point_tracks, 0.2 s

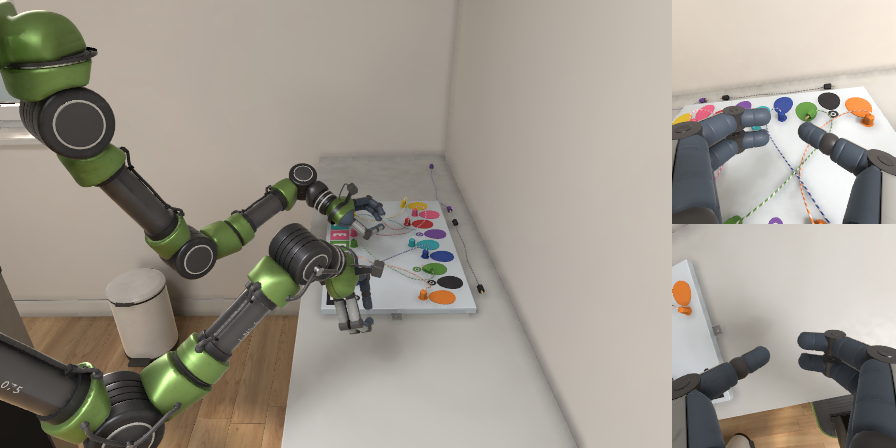R 59 174 908, 44 76 47, -23 60 -76, 25, tips 0 -22 129, 12 21 130, -12 21 131. L 123 -5 1256, 94 24 22, -1 70 -72, 25, tips 0 22 130, 12 -20 130, -12 -21 130. Base. Camera 1629, -3 -87 -50
0: (338.8, 270.0, 0.851)
1: (369.0, 307.3, 0.925)
2: (364.5, 325.4, 0.890)
3: (0.000, -0.022, 0.129)
4: (0.012, 0.021, 0.130)
5: (-0.012, 0.021, 0.131)
10: (339.0, 209.4, 1.229)
11: (383.2, 227.0, 1.240)
12: (382.2, 214.9, 1.272)
13: (0.000, 0.022, 0.130)
14: (0.012, -0.020, 0.130)
15: (-0.012, -0.021, 0.130)
base: (0.000, 0.000, 0.000)

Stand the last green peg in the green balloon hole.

0: (357.6, 270.4, 0.876)
1: (376.5, 311.1, 0.952)
2: (369.0, 327.6, 0.918)
5: (-0.012, 0.020, 0.131)
10: (339.0, 209.5, 1.229)
11: (383.2, 227.1, 1.240)
12: (382.1, 214.9, 1.272)
